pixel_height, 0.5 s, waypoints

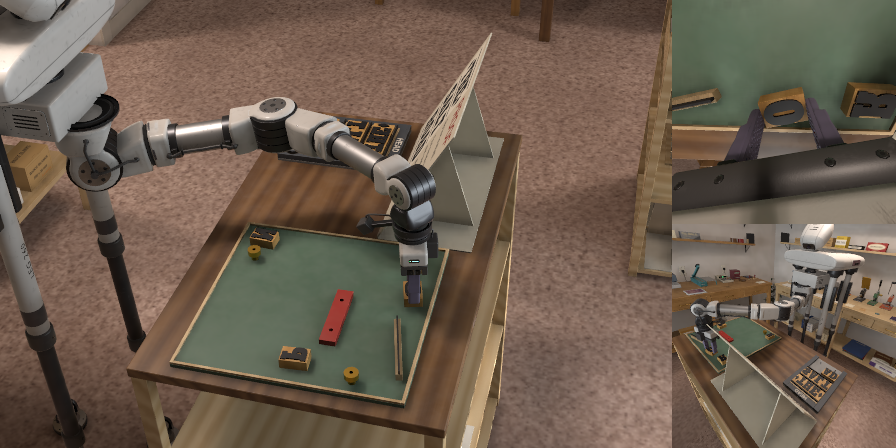R 86 1189 1335, 1 100 -1, 1 1 100, 49. Base. Camera 1226, -3 61 79, 100 5 0

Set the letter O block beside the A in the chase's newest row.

R411275061500499500491 B500500500
